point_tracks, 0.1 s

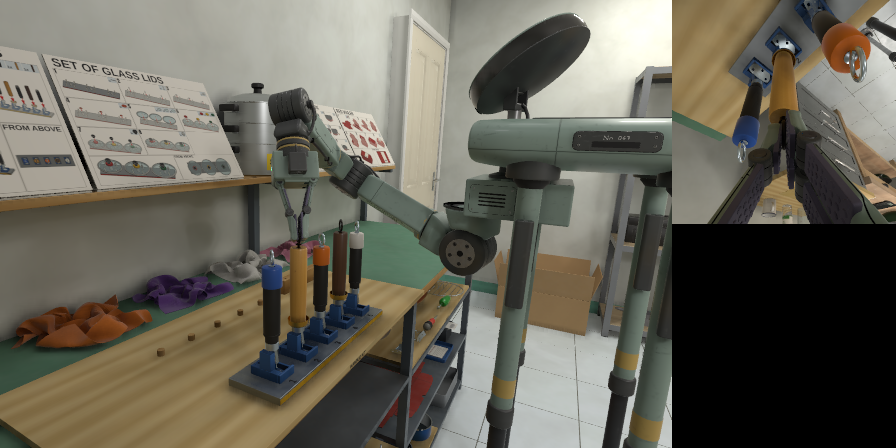R -68 14 738, 8 97 -22, 97 -3 24, 3. Base. Camera 427, 3 -98 -19
0: (293.5, 168.5, 0.764)
1: (291.1, 231.1, 0.735)
2: (303.8, 230.6, 0.740)
base: (0.000, 0.000, 0.000)

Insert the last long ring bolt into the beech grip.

0: (292.5, 168.3, 0.762)
1: (288.4, 231.3, 0.733)
2: (306.5, 230.5, 0.742)
